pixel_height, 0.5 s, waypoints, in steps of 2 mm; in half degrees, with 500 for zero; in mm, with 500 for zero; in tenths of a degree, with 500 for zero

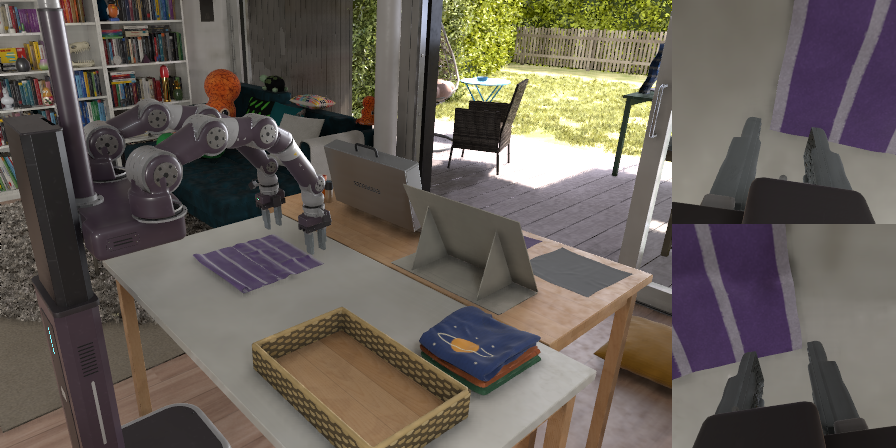R -66 742 1614, 4 100 4, 78 -6 63, 37. L -229 748 1836, 5 100 3, -78 6 -62, 36. Base. Camera 1602, 0 38 93, 100 0 0

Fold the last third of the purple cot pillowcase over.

R318259407492500508497 L275232406494500510497 B500500500
